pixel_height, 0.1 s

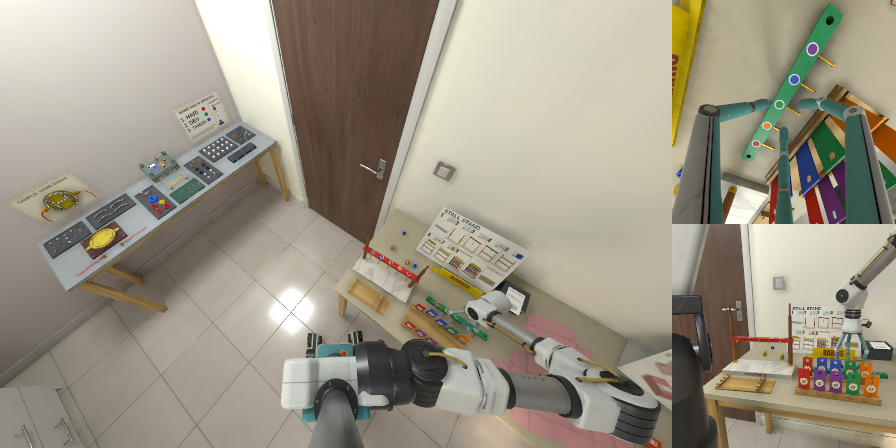R 581 1150 188, 0 100 0, -61 0 -79, 50, tips 0 -32 199, 27 16 199, -27 16 199. Base. Camera 1199, -1 85 53, 100 1 0

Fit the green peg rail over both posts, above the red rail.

R456317031500500500499t500500500i500500500m500500500 B500500500
